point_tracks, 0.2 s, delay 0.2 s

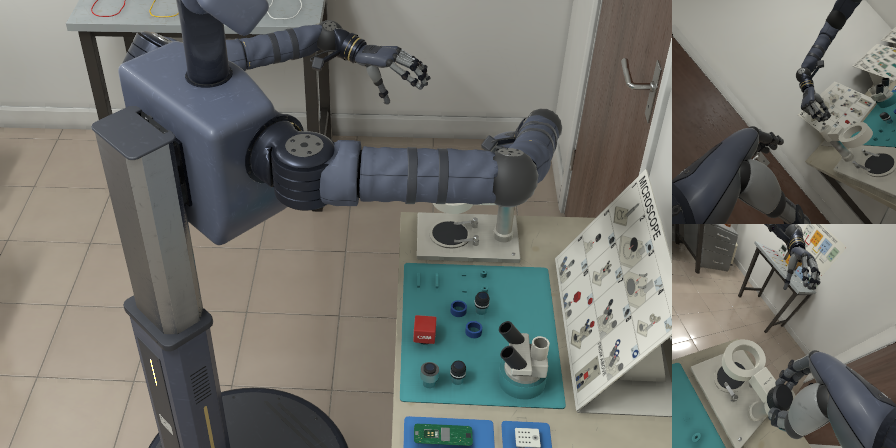R 350 -100 2003, 2 75 67, -32 -62 71, 28, tips 16 23 124, 24 66 126, 6 66 126, -10 43 55, -22 42 50. L 155 -306 2182, 59 76 26, -62 21 76, 96, tips 15 12 123, 21 -106 124, 4 -106 125, -13 -107 122, -28 -104 102. Base. Camera 2255, -3 -75 -66
0: (505.8, 129.9, 1.923)
1: (505.3, 182.5, 1.986)
2: (495.2, 169.2, 2.020)
3: (0.016, 0.023, 0.124)
4: (0.024, 0.066, 0.126)
5: (0.006, 0.066, 0.126)
6: (-0.010, 0.043, 0.055)
7: (-0.022, 0.042, 0.050)
10: (371.9, 48.5, 2.151)
11: (385.4, 98.6, 2.226)
12: (419.2, 82.5, 2.139)
13: (0.015, 0.012, 0.123)
14: (0.021, -0.106, 0.124)
15: (0.004, -0.106, 0.125)
16: (-0.013, -0.107, 0.122)
17: (-0.028, -0.104, 0.102)
base: (0.000, 0.000, 0.000)

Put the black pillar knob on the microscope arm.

0: (515.5, 122.1, 1.947)
1: (513.9, 172.0, 2.016)
2: (505.4, 163.4, 2.038)
3: (0.017, 0.044, 0.119)
4: (0.022, 0.055, 0.123)
5: (0.006, 0.056, 0.121)
6: (-0.010, 0.043, 0.056)
10: (371.9, 48.5, 2.150)
11: (385.4, 98.6, 2.226)
12: (419.1, 82.6, 2.138)
